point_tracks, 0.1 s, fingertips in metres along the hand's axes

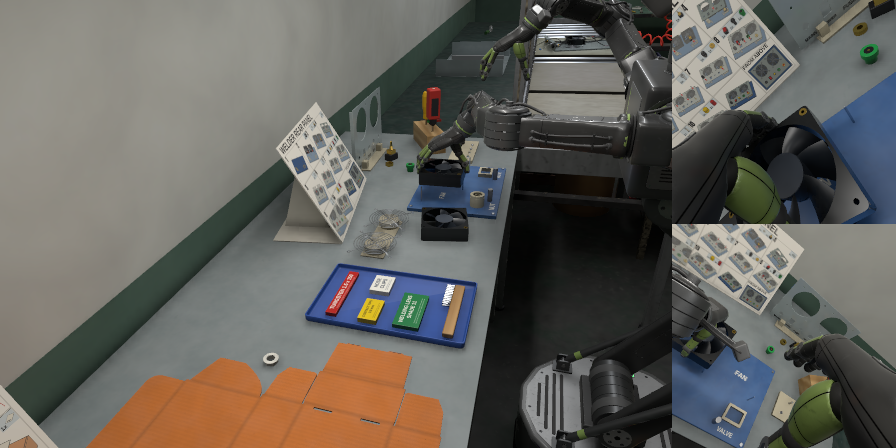R 480 -419 1475, 7 88 47, -94 -10 32, 96, tips 15 -12 123, 21 106 124, 4 106 125, -13 107 122, -28 104 102. L 311 -160 1520, 7 88 47, 93 11 -35, 96, tips 16 23 117, 21 -110 121, 4 -108 125, -12 -108 121, -28 -103 103. Base. Camera 690, -7 -88 -47
0: (507.8, 31.0, 1.418)
1: (525.9, 75.6, 1.456)
2: (483.1, 75.4, 1.493)
3 thumb: (0.015, -0.012, 0.123)
4 index: (0.021, 0.106, 0.124)
5 middle: (0.004, 0.106, 0.125)
6 ring: (-0.013, 0.107, 0.122)
7 little: (-0.028, 0.104, 0.102)
10: (442.2, 128.9, 1.463)
11: (461.2, 169.9, 1.500)
12: (421.5, 166.9, 1.541)
13 thumb: (0.016, 0.023, 0.117)
14 index: (0.021, -0.110, 0.121)
15 middle: (0.004, -0.108, 0.125)
16 ring: (-0.012, -0.108, 0.121)
17 little: (-0.028, -0.103, 0.103)
base: (0.000, 0.000, 0.000)

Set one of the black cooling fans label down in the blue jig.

10: (442.1, 130.3, 1.462)
11: (461.2, 171.2, 1.499)
12: (421.6, 168.0, 1.541)
13 thumb: (0.011, 0.018, 0.118)
14 index: (0.021, -0.102, 0.124)
15 middle: (0.004, -0.100, 0.126)
16 ring: (-0.011, -0.101, 0.123)
